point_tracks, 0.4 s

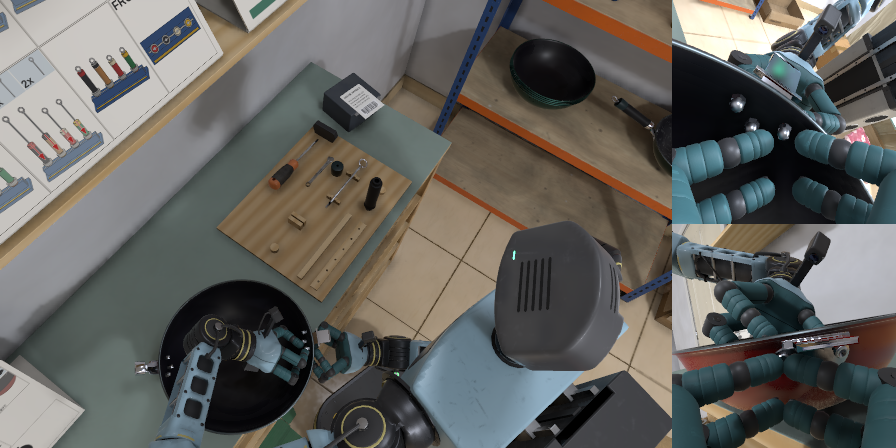R -63 270 1016, -92 -10 -39, -16 -80 58, 0, tips 19 -8 109, 19 8 109, -19 6 111, -19 -7 112. L -66 278 1008, 77 31 56, 43 39 -81, 12, tips 19 14 109, 19 -14 109, -19 -14 109, -19 14 109. Base. Camera 1090, 9 -46 -88
0: (356.2, 351.3, 1.063)
1: (305.4, 356.1, 1.010)
2: (304.3, 347.0, 1.022)
3: (0.019, -0.008, 0.109)
4: (0.019, 0.008, 0.109)
5: (-0.019, 0.006, 0.111)
6: (-0.019, -0.007, 0.112)
10: (253.8, 346.6, 0.941)
11: (306.5, 360.9, 0.995)
12: (300.7, 351.5, 1.021)
13: (0.019, 0.014, 0.109)
14: (0.019, -0.014, 0.109)
15: (-0.019, -0.014, 0.109)
16: (-0.019, 0.014, 0.109)
base: (0.000, 0.000, 0.000)

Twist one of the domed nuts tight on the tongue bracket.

0: (356.2, 351.4, 1.062)
1: (305.4, 356.1, 1.010)
2: (304.2, 347.1, 1.022)
3: (0.019, -0.004, 0.106)
4: (0.019, 0.002, 0.105)
5: (-0.019, 0.004, 0.109)
6: (-0.019, -0.004, 0.111)
10: (251.1, 342.5, 0.949)
11: (309.1, 355.6, 0.979)
12: (302.1, 359.8, 1.003)
13: (0.019, 0.015, 0.109)
